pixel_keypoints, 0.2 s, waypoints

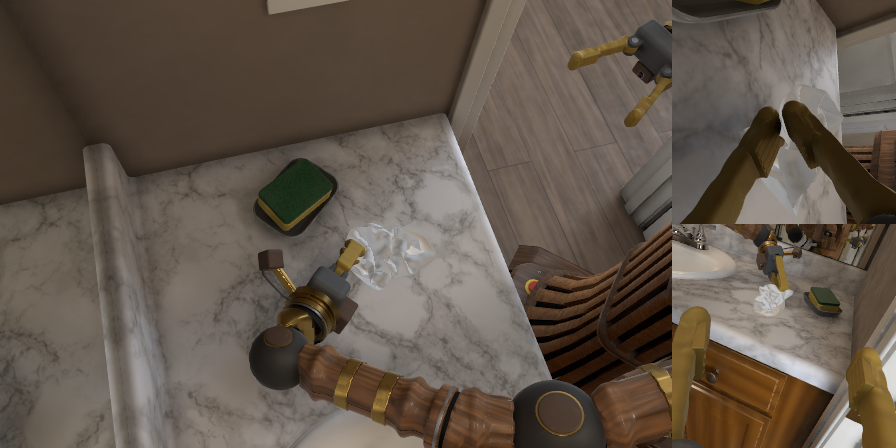R 376 -190 872, -84 52 -18, -55 -76 34, 100. L 21 42 869, 40 -53 75, 39 -64 -66, 1. Camera 841, 3 -42 -91

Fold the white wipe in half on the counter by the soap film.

R830236500 L476624506518537504512551504
